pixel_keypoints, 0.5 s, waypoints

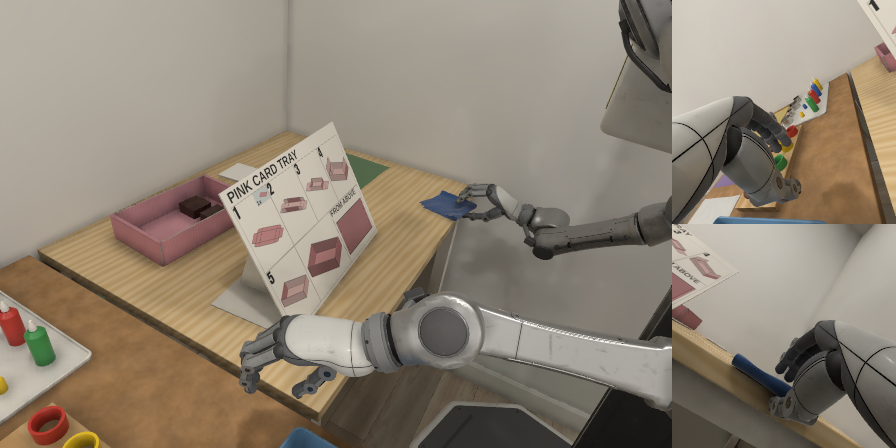R 364 -47 1266, -79 18 59, -40 -88 -27, 29, tips 15 28 134, 25 74 135, 7 72 135, -12 70 132. L -73 198 574, -48 71 51, 87 46 19, 44, tips 14 -20 134, 25 -81 135, 7 -81 135, -11 -82 131. Base. Camera 630, 7 -84 -54

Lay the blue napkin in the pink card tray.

R669461500628482498624466501t502508500i500494500m500490500r500488500 L486644500467742501419711499t500500500i500501500m500500500r500501500
